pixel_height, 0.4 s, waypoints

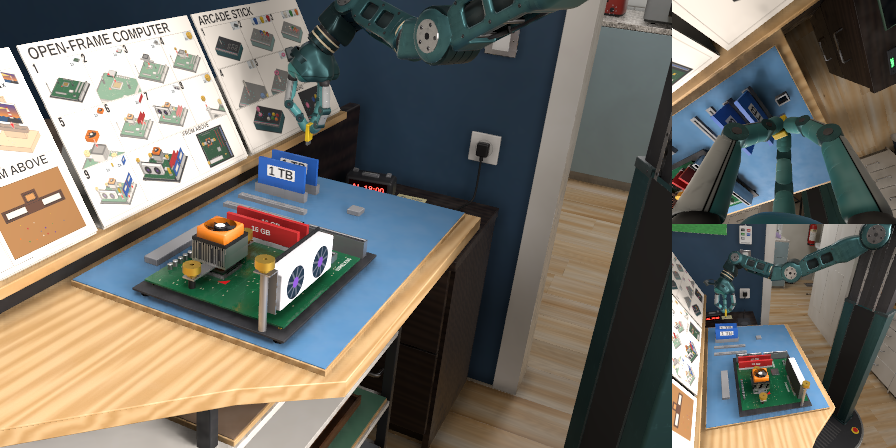R -18 433 1424, 0 100 0, 100 0 7, 4, tips 0 -10 152, 7 4 151, -11 6 152. Base. Camera 563, 3 41 91, 100 -7 0

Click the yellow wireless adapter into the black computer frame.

R313123146511500510510t499521487i478488484m525482481
